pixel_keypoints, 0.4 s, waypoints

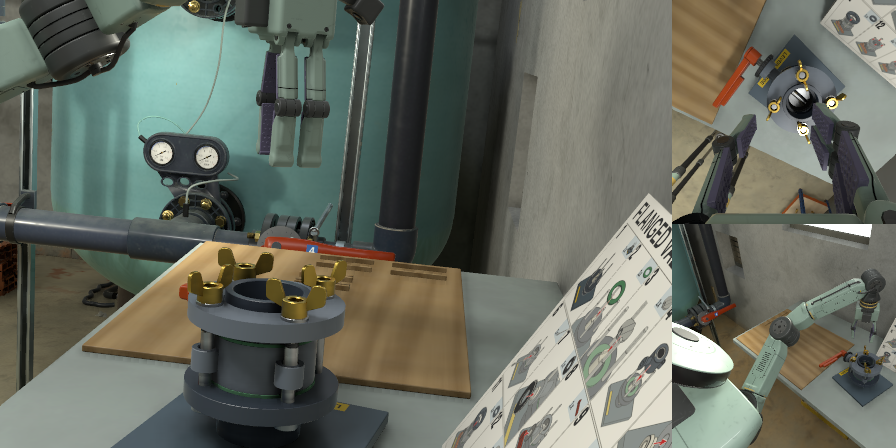R -49 -74 825, -9 98 20, 40 22 -89, 60. Base. Camera 376, 8 -98 -20

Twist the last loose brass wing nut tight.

done
